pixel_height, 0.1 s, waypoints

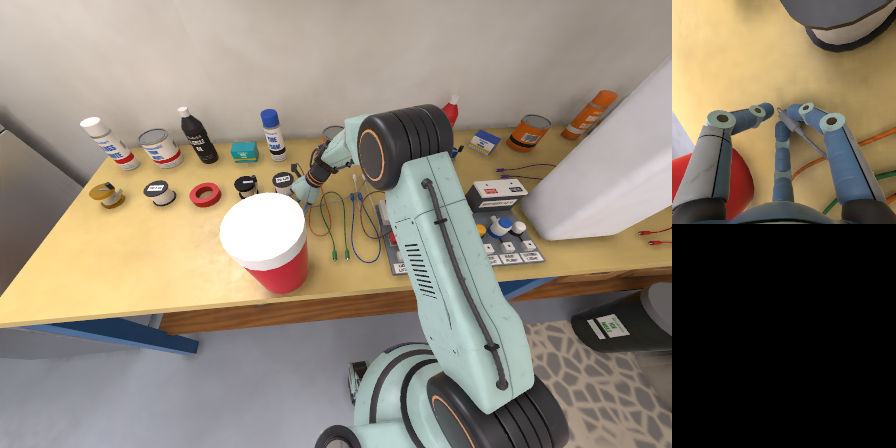R -156 618 497, -56 82 -10, 81 57 13, 16, tips 0 -22 146, 13 5 147, -12 4 146. Base. Head -5 55. Camera 639, 0 82 57, 100 0 0

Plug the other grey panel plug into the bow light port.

R291209017500500500486t500499500i489497495m509499496 B500500500 E497499
